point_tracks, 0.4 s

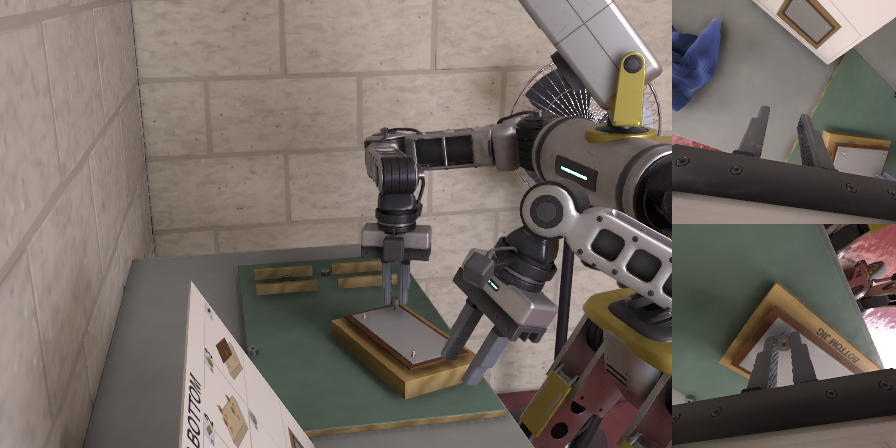R 101 121 1264, 2 96 30, 98 4 -20, 15. L 147 159 866, -41 84 35, -44 -52 73, 33. Base. Camera 585, -2 -95 -31
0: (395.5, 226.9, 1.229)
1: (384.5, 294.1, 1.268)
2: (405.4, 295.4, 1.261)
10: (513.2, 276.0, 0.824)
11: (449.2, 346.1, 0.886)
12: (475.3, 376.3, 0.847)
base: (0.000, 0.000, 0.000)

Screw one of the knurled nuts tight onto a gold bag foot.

0: (395.5, 228.8, 1.230)
1: (388.9, 296.2, 1.267)
2: (400.8, 296.9, 1.264)
10: (513.2, 275.9, 0.824)
11: (449.3, 346.0, 0.886)
12: (475.3, 376.3, 0.847)
